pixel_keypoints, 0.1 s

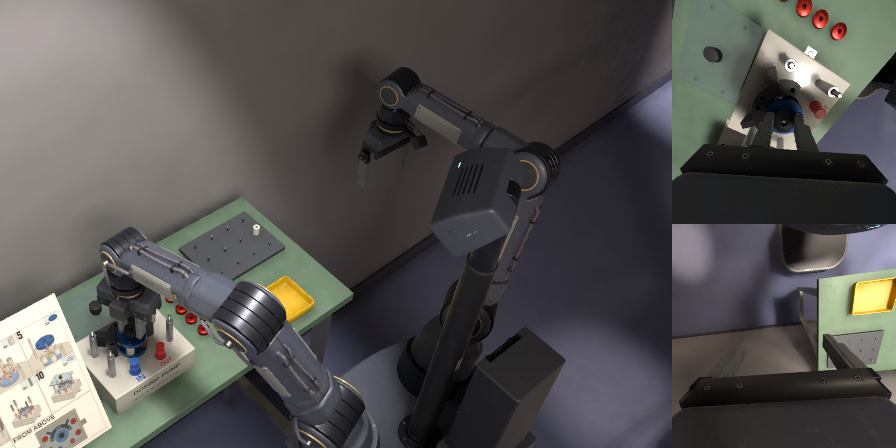R 100 -118 1869, -12 70 70, -73 42 -54, 110. L -398 203 1654, -12 69 71, 93 33 -17, 29. Base. Camera 1479, 12 -70 -71

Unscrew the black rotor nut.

R553356500 L293595500301654503291654496 B500500500
